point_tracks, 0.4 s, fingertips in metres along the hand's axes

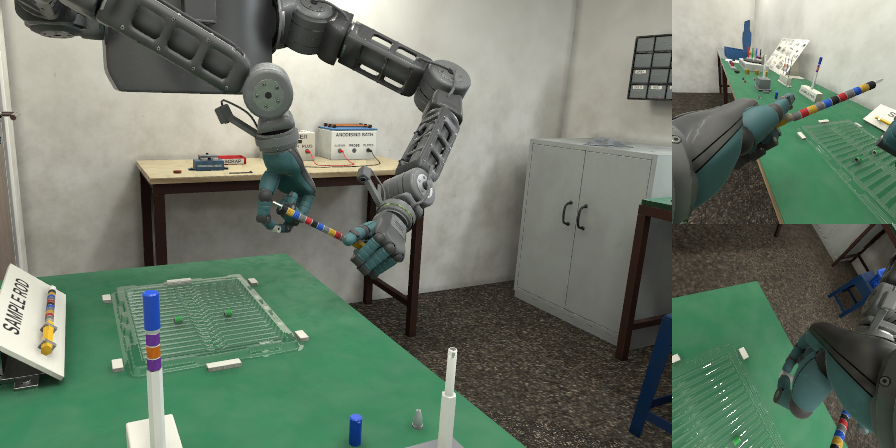R -97 16 889, -23 97 -9, 54 21 81, 0, tips 18 36 106, 19 57 108, 6 44 63, -10 42 56. L 10 82 856, -69 71 -14, -27 -8 96, 0, tips 64 -96 80, 23 -47 56, 5 -45 53, -12 -43 47. Base. Camera 328, 3 -97 -23
0: (290.9, 159.9, 0.900)
1: (269.0, 231.8, 0.881)
2: (277.1, 234.2, 0.897)
3 thumb: (0.018, 0.036, 0.106)
4 index: (0.019, 0.057, 0.108)
5 middle: (0.006, 0.044, 0.063)
6 ring: (-0.010, 0.042, 0.056)
10: (395.1, 220.5, 0.872)
11: (339.9, 275.8, 0.865)
12: (343.7, 278.0, 0.846)
13 thumb: (0.064, -0.096, 0.080)
14 index: (0.023, -0.047, 0.056)
15 middle: (0.005, -0.045, 0.053)
16 ring: (-0.012, -0.043, 0.047)
base: (0.000, 0.000, 0.000)

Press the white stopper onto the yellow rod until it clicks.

0: (268.3, 141.8, 0.914)
1: (242.7, 203.6, 0.859)
2: (245.1, 209.2, 0.878)
3 thumb: (0.018, 0.042, 0.104)
4 index: (0.020, 0.051, 0.104)
10: (387.2, 207.5, 0.875)
11: (336.3, 265.3, 0.885)
12: (337.4, 267.4, 0.866)
14 index: (0.023, -0.049, 0.055)
15 middle: (0.005, -0.048, 0.052)
16 ring: (-0.012, -0.045, 0.046)
